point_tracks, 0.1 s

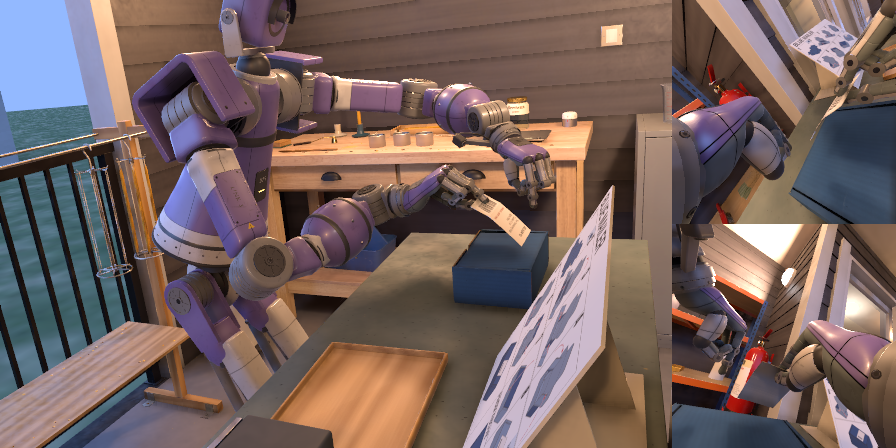R 267 -42 1099, 86 42 -28, 16 -75 -64, 0, tips 15 39 124, 17 50 125, 6 45 64, -10 43 57. L 378 -43 1142, 22 97 -6, -27 12 96, 0, tips 23 -47 81, 17 -48 124, 6 -44 76, -10 -40 68. Base. Camera 468, -11 -95 -28
0: (421.1, 174.0, 1.133)
1: (478.1, 204.3, 1.105)
2: (481.6, 195.8, 1.093)
3: (0.015, 0.039, 0.124)
4: (0.017, 0.050, 0.125)
5: (0.006, 0.045, 0.064)
6: (-0.010, 0.043, 0.057)
10: (517.2, 140.2, 1.150)
11: (529.2, 201.5, 1.152)
12: (535.3, 199.8, 1.133)
13: (0.023, -0.047, 0.081)
14: (0.017, -0.048, 0.124)
15: (0.006, -0.044, 0.076)
16: (-0.010, -0.040, 0.068)
base: (0.000, 0.000, 0.000)

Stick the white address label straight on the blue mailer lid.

0: (422.9, 177.9, 1.133)
1: (479.9, 208.3, 1.106)
2: (483.5, 199.7, 1.094)
3: (0.016, 0.044, 0.122)
4: (0.017, 0.046, 0.123)
5: (0.006, 0.045, 0.065)
6: (-0.010, 0.042, 0.058)
10: (516.1, 142.3, 1.144)
11: (528.2, 203.8, 1.146)
12: (534.2, 202.2, 1.127)
13: (0.022, -0.045, 0.081)
14: (0.018, -0.047, 0.124)
15: (0.006, -0.044, 0.074)
16: (-0.010, -0.040, 0.066)
